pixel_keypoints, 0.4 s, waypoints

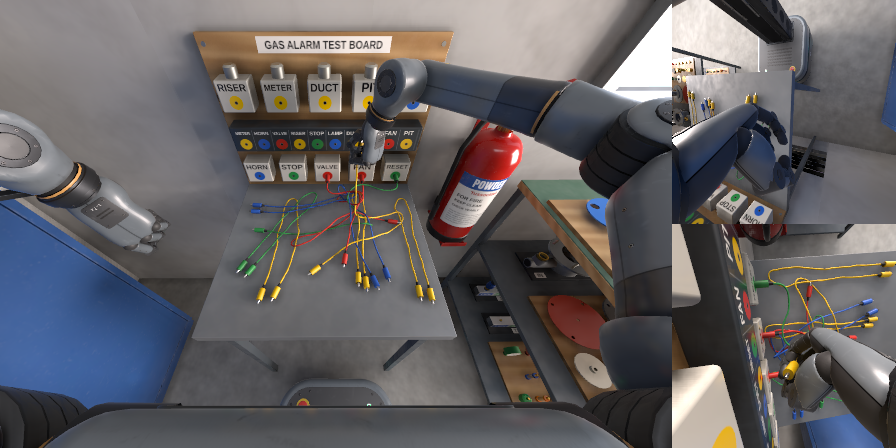R 41 -197 613, -63 -9 77, 33 87 37, 0, tips 13 46 104, 24 45 106, 6 45 63, -14 43 56. L -372 5 437, -31 0 95, -63 -75 -20, 6, tips 17 -30 107, 25 -62 109, 6 -44 75, -13 -40 67. Base. Head 0 50. Camera 1282, 0 -65 -76

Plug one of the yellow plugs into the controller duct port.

R549380497t506510496i499489492m500500500r500500500 L269504500t501501500i500500500m500500499r500500499
